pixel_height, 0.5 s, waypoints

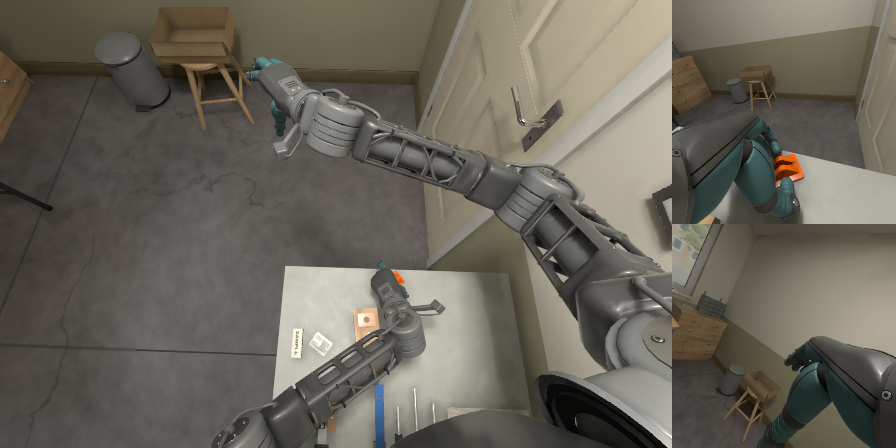R -137 481 443, -41 83 38, -41 -54 74, 96, tips 15 -12 123, 21 106 124, 4 106 125, -13 107 122. L 161 838 161, 34 91 24, 57 1 -82, 22, tips 17 -21 107, 17 -72 108, 6 -44 75, -10 -40 66. Base. Camera 844, 0 93 36, 100 0 0

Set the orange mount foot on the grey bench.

R266103363 L394280006500500500491t501495499i501509500m500500500r500500500 B500500500
